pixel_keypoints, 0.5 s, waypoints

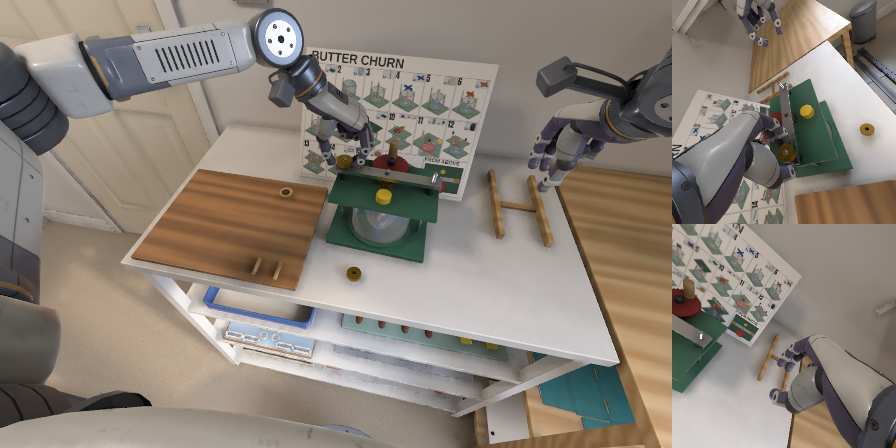R 317 -79 452, 0 64 77, 28 -74 61, 36, tips 15 22 124, 23 72 126, 6 72 125, -10 41 66, -21 39 59. L 15 -122 556, -1 64 77, -100 0 -2, 31, tips 15 -24 124, 23 -70 125, 6 -70 125, -10 -40 64, -22 -40 56. Base. Head 12 51. Camera 531, 0 -64 -77

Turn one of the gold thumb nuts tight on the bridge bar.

R758309499707441496702403502t500500500i500500500m500500500r500500500l500500499 L509311497497413474517392521t500500500m500501500r500500502l501500503 B500500500
